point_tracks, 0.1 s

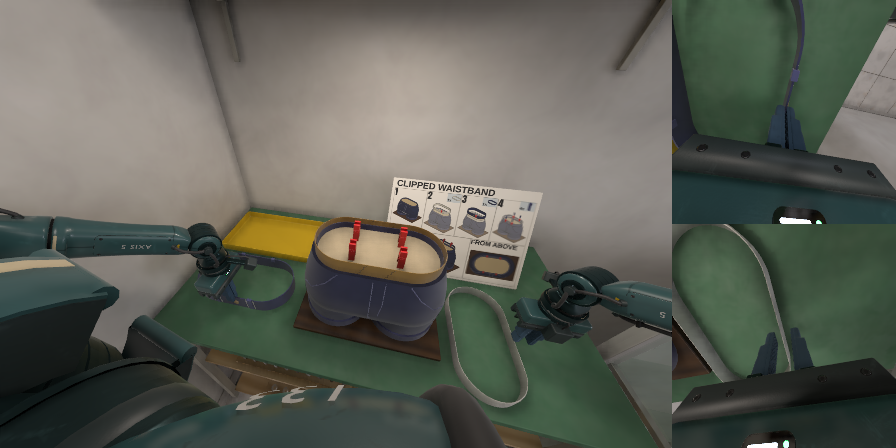R 446 269 532, 0 76 64, 97 14 -17, 20. L -286 197 615, 0 77 63, -22 62 -76, 1. Base. Head 25 40. Camera 610, 0 -77 -64
0: (554.9, 310.3, 0.455)
1: (513.6, 334.3, 0.536)
2: (532.4, 338.2, 0.529)
10: (216.1, 266.2, 0.539)
11: (228.4, 298.0, 0.607)
12: (232.8, 291.3, 0.623)
base: (0.000, 0.000, 0.000)
head: (0.436, 0.699)

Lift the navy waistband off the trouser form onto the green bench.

0: (554.4, 310.4, 0.455)
1: (513.2, 334.3, 0.536)
2: (532.0, 338.1, 0.529)
10: (215.9, 266.4, 0.539)
11: (228.4, 298.0, 0.607)
12: (232.6, 291.6, 0.623)
head: (0.433, 0.699)
